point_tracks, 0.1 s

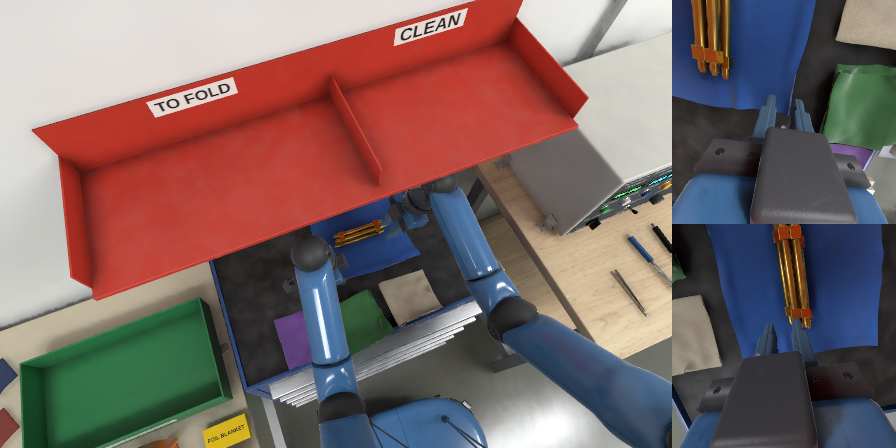R 137 10 1040, -37 45 81, -33 -88 34, 24. L 2 128 1005, 23 31 92, 33 86 -38, 24. Base. Camera 991, -2 -44 -90
0: (412.4, 204.2, 0.942)
1: (391.3, 234.6, 1.032)
2: (384.9, 219.6, 1.047)
10: (323.2, 263.8, 0.894)
11: (338.7, 282.5, 0.997)
12: (332.8, 266.4, 1.013)
base: (0.000, 0.000, 0.000)

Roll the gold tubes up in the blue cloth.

0: (420.7, 209.4, 0.938)
1: (400.0, 239.0, 1.030)
2: (393.3, 224.0, 1.045)
10: (323.3, 263.8, 0.894)
11: (338.8, 282.6, 0.996)
12: (332.9, 266.4, 1.013)
